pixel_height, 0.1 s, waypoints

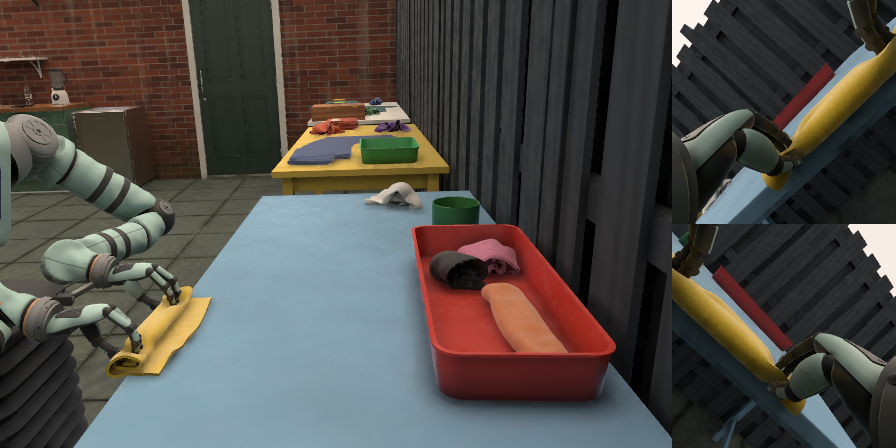R -333 407 732, 62 79 -3, 79 -62 -3, 15, tips 12 25 105, 18 52 106, 4 53 106. L -325 409 900, 61 79 -3, -79 61 4, 11, tips 14 -27 105, 18 -50 106, 4 -52 106. Base. Camera 425, -1 29 96, 100 4 0

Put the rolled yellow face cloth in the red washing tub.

R130349018500500501486t502513496i499491496m500494497 L168302018500500501489t500487496i500509497m500504498 B500499500
